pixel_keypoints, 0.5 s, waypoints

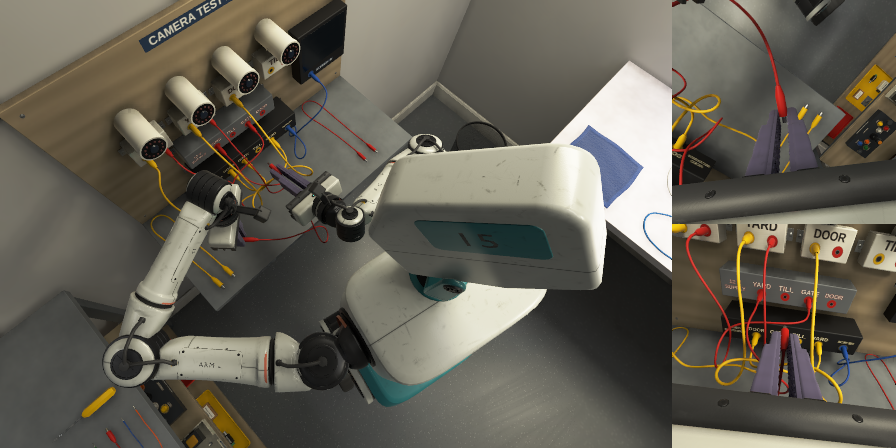R -145 -130 922, -68 -51 53, 70 -66 28, 10. L -229 35 873, -5 35 94, -2 94 -35, 10. Base. Camera 1038, 4 -34 -94

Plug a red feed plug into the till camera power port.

R440418545410392544416385541 L392494500403526502404514498 B500500500
